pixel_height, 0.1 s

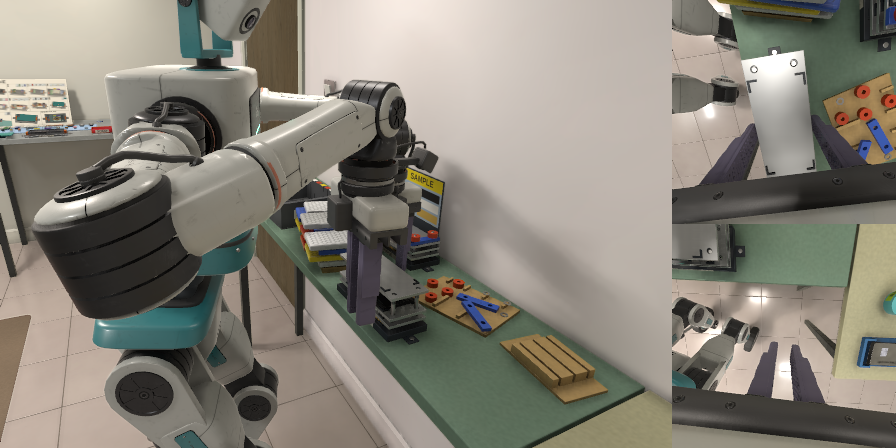R 41 324 508, 0 100 0, 35 0 -94, 20. L 99 406 786, 0 100 0, 90 0 44, 81. Base. Camera 500, 1 37 93, 100 -2 0

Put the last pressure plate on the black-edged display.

L380269090500500500494 B500500500
